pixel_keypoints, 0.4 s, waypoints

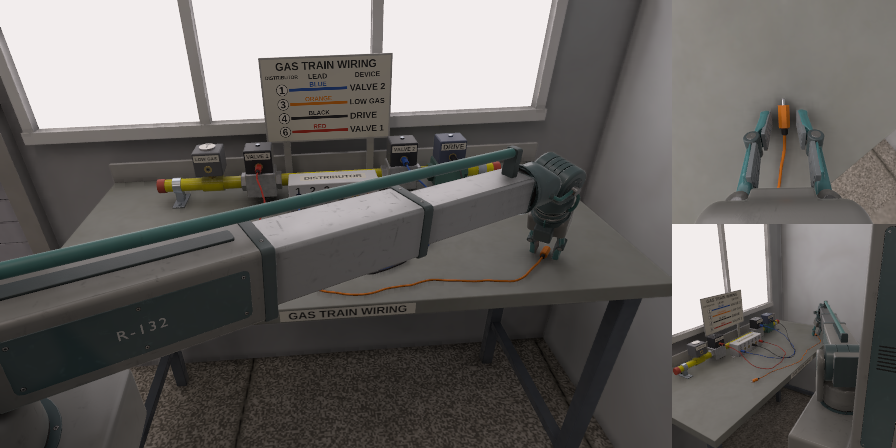R 446 52 940, 29 58 76, 80 29 -52, 32. Base. Camera 558, -3 -86 -51

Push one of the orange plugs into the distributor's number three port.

R712485500702533491712538509 B500500500
